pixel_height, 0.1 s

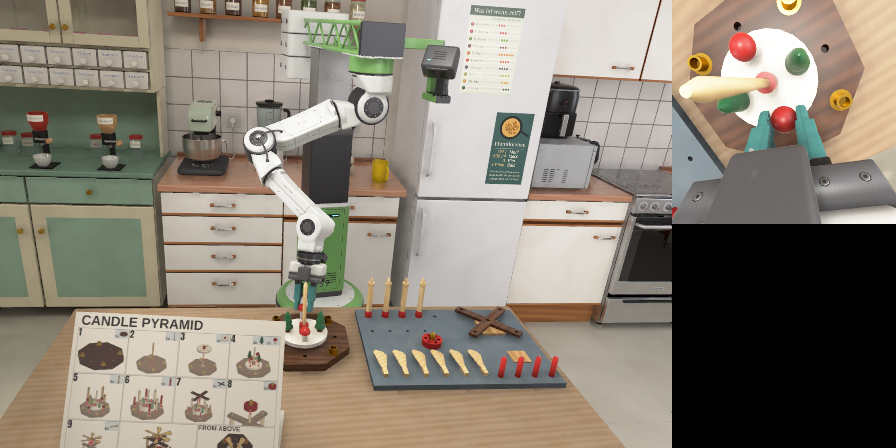R -46 742 1268, -6 95 -30, -97 2 25, 28. Base. Camera 834, 2 36 93, 100 -6 0

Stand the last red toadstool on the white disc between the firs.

R303306088490500499474 B500500500
